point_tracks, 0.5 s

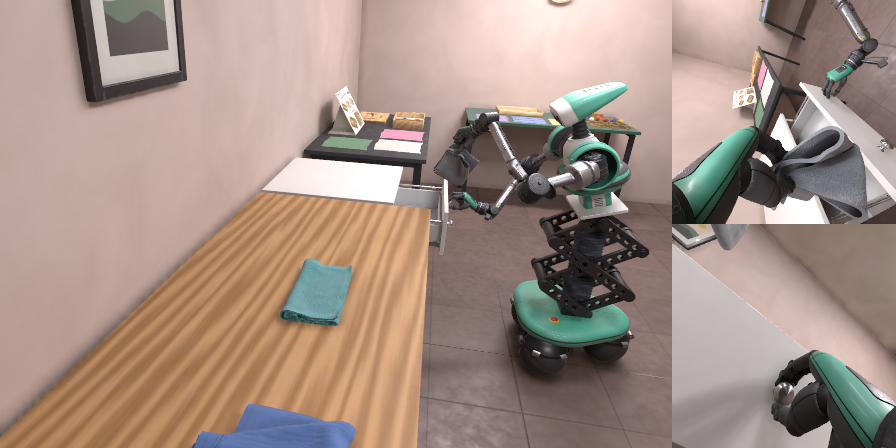R 584 -105 2550, -93 21 30, -30 -91 -29, 19, tips 15 29 123, 24 64 125, 6 63 124, -11 42 56, -22 42 51. L 518 -306 2133, -58 73 37, -12 37 -92, 8, tips 14 -32 124, 24 -55 125, 6 -55 124, -11 -43 56, -22 -42 51. Base. Camera 1540, 3 -92 -39
0: (472.2, 197.2, 2.513)
1: (449.5, 206.1, 2.555)
2: (447.7, 199.1, 2.544)
3: (0.015, 0.029, 0.123)
4: (0.024, 0.064, 0.125)
5: (0.006, 0.063, 0.124)
6: (-0.011, 0.042, 0.056)
7: (-0.022, 0.042, 0.051)
10: (474.5, 129.7, 2.089)
11: (455.7, 152.7, 2.121)
12: (455.1, 151.1, 2.146)
13: (0.014, -0.032, 0.124)
14: (0.024, -0.055, 0.125)
15: (0.006, -0.055, 0.124)
16: (-0.011, -0.043, 0.056)
17: (-0.022, -0.042, 0.051)
base: (0.000, 0.000, 0.000)

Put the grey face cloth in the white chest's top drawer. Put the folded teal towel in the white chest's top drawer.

0: (480.3, 198.0, 2.506)
1: (456.9, 205.3, 2.545)
2: (455.9, 201.0, 2.538)
3: (0.019, 0.062, 0.109)
4: (0.021, 0.044, 0.118)
5: (0.005, 0.051, 0.118)
6: (-0.011, 0.043, 0.056)
7: (-0.021, 0.041, 0.052)
10: (474.8, 129.5, 2.089)
11: (455.9, 152.2, 2.124)
12: (455.4, 151.1, 2.142)
13: (0.017, -0.054, 0.117)
14: (0.022, -0.047, 0.122)
15: (0.006, -0.047, 0.121)
